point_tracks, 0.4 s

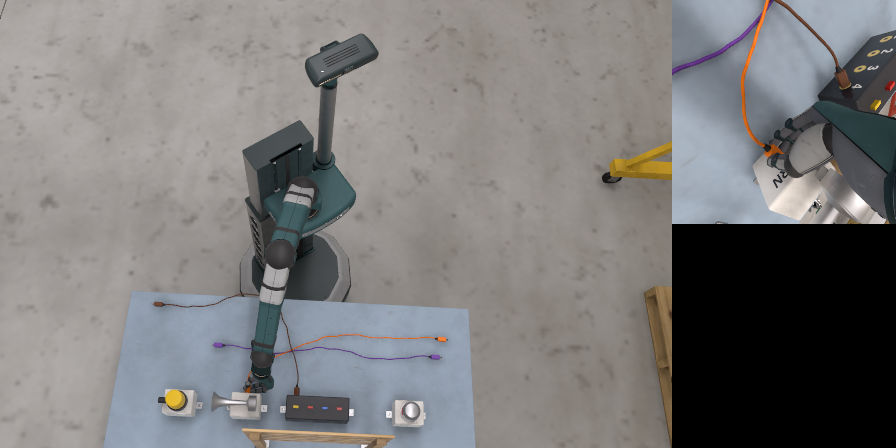R -303 584 2163, -70 53 49, 72 48 51, 10, tips 17 30 124, 27 53 125, 10 56 125. Base. Camera 3116, 5 -41 -91
0: (271.4, 374.3, 2.104)
1: (246.1, 386.6, 2.155)
2: (252.7, 389.5, 2.170)
3: (0.017, 0.030, 0.124)
4: (0.027, 0.053, 0.125)
5: (0.010, 0.056, 0.125)
base: (0.000, 0.000, 0.000)

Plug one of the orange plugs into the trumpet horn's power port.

0: (271.8, 373.4, 2.104)
1: (245.7, 385.3, 2.154)
2: (254.0, 388.8, 2.173)
3: (0.017, 0.025, 0.125)
4: (0.028, 0.058, 0.126)
5: (0.011, 0.061, 0.125)
